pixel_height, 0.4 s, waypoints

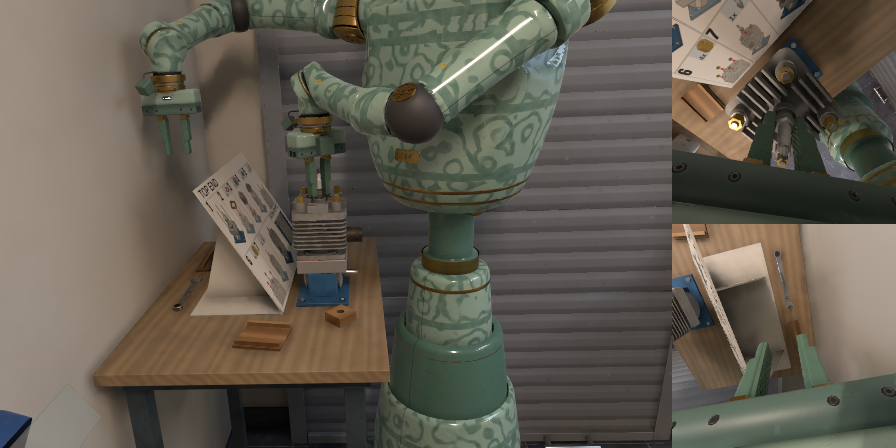R -345 164 1082, 0 100 0, -100 0 2, 30. L -47 254 1031, 0 100 0, 85 0 52, 20. Base. Camera 485, -1 31 95, 100 4 0

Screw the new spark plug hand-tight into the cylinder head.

R177148321 L318188231500558500510 B500500500
